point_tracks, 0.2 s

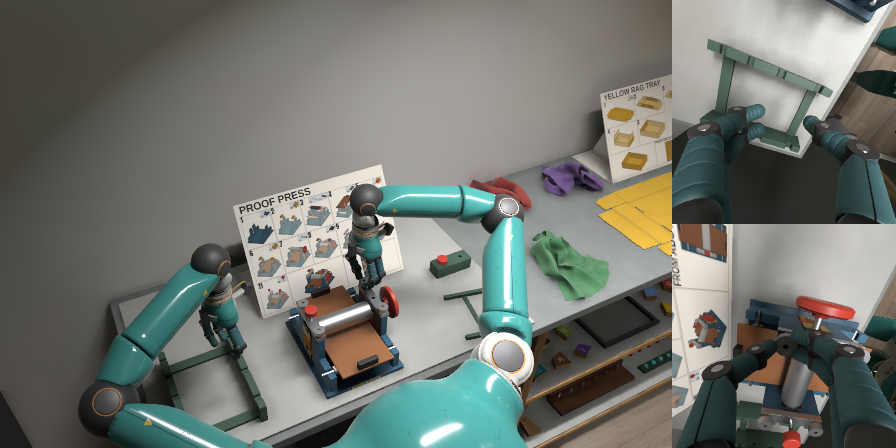R 66 130 1454, 1 77 63, 66 47 -59, 14, tips 0 -16 145, 12 15 146, -12 15 146. L -229 255 1274, 1 78 62, 70 43 -56, 42, tips 0 30 146, 12 -29 146, -12 -29 146. Base. Camera 1177, 0 -78 -63
0: (363.9, 239.5, 1.378)
1: (357.9, 273.7, 1.464)
2: (367.7, 281.3, 1.444)
3: (0.000, -0.016, 0.145)
4: (0.012, 0.015, 0.146)
5: (-0.012, 0.015, 0.146)
10: (218.0, 304.7, 1.200)
11: (234.8, 353.0, 1.257)
12: (216.9, 336.9, 1.292)
13: (0.000, 0.030, 0.146)
14: (0.012, -0.029, 0.146)
15: (-0.012, -0.029, 0.146)
base: (0.000, 0.000, 0.000)

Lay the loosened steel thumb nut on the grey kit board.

0: (363.6, 239.3, 1.375)
1: (358.2, 276.4, 1.454)
2: (366.3, 278.4, 1.449)
3: (0.000, 0.002, 0.136)
4: (0.012, 0.001, 0.140)
5: (-0.012, 0.000, 0.139)
10: (217.9, 304.9, 1.200)
11: (234.6, 353.2, 1.257)
12: (216.8, 337.0, 1.292)
